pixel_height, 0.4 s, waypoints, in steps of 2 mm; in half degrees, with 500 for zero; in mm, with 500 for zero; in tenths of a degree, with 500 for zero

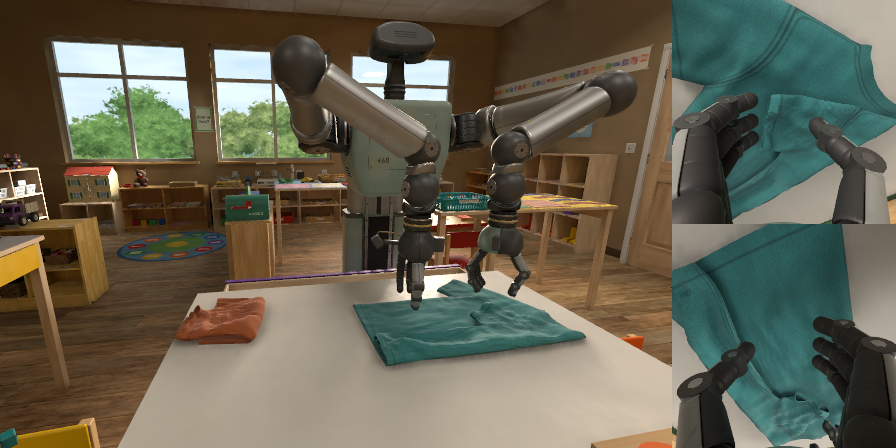R 170 318 670, -2 100 0, 8 0 100, 60, tips 0 -40 145, 23 38 147, 0 38 147, -23 38 147. L 374 319 713, 1 100 0, 80 -1 -60, 52, tips 0 36 145, 23 -34 147, 0 -34 146, -23 -34 147. Base. Camera 1167, 0 23 97, 100 0 0

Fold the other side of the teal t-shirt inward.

R414293424500471500499t500500500i500500500 L488284423500512500501t500500500i500500500m500500500r500500500
